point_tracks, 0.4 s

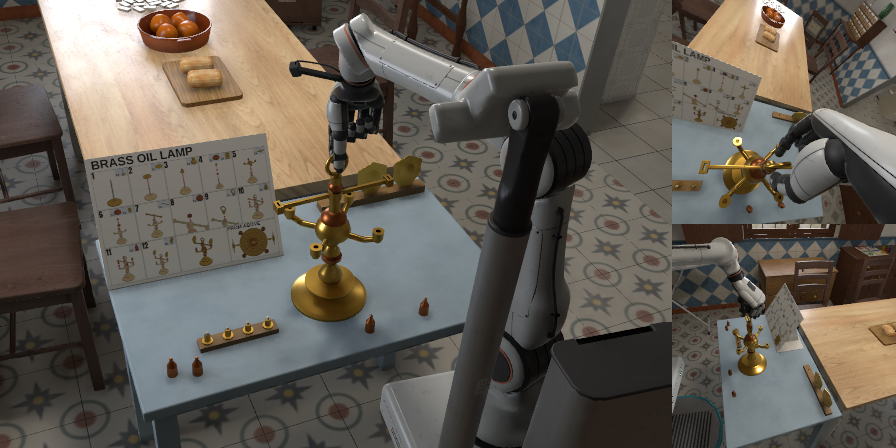R 8 -133 1548, -6 91 40, 1 -40 91, 11, tips 23 44 176, 33 94 179, 1 59 98, -15 57 88, -31 55 79. Camera 1975, 5 -79 -62
0: (342.8, 99.6, 1.500)
1: (338.8, 160.0, 1.534)
2: (339.0, 155.0, 1.563)
3: (0.023, 0.044, 0.176)
4: (0.033, 0.094, 0.179)
5: (0.001, 0.059, 0.098)
6: (-0.015, 0.057, 0.088)
7: (-0.031, 0.055, 0.079)

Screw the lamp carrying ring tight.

0: (342.8, 99.6, 1.500)
1: (338.9, 159.6, 1.536)
2: (339.0, 155.4, 1.560)
3: (0.022, 0.045, 0.176)
4: (0.031, 0.088, 0.178)
5: (0.003, 0.057, 0.091)
6: (-0.014, 0.055, 0.084)
7: (-0.030, 0.054, 0.077)
